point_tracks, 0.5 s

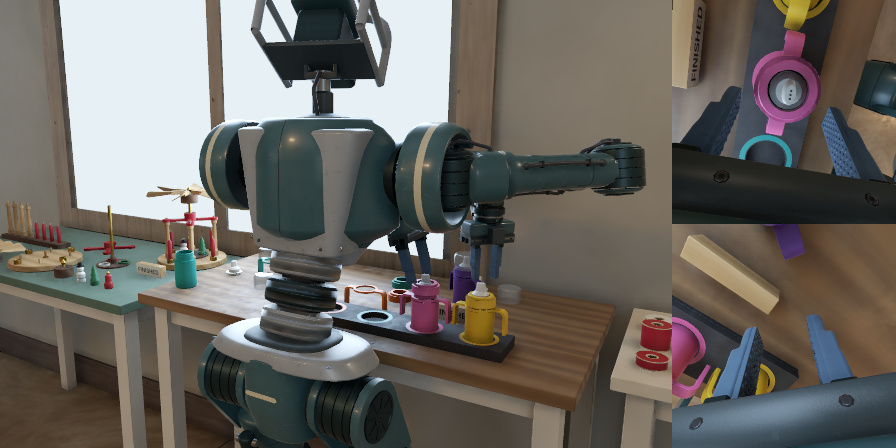R 335 111 1312, -1 98 20, 95 -6 31, 39. L 176 105 1240, 25 97 5, -53 18 -83, 70. Base. Camera 483, 0 -98 -19
0: (487.2, 220.1, 1.288)
1: (472.5, 273.6, 1.303)
2: (495.3, 271.4, 1.322)
10: (404.4, 217.5, 1.235)
11: (409.0, 277.6, 1.203)
12: (426.5, 267.1, 1.278)
base: (0.000, 0.000, 0.000)

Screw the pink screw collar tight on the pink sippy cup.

0: (448.6, 203.0, 1.228)
1: (432.2, 262.3, 1.219)
2: (459.8, 254.4, 1.285)
10: (355.4, 246.9, 1.310)
11: (386.1, 286.2, 1.226)
12: (406.9, 273.7, 1.311)
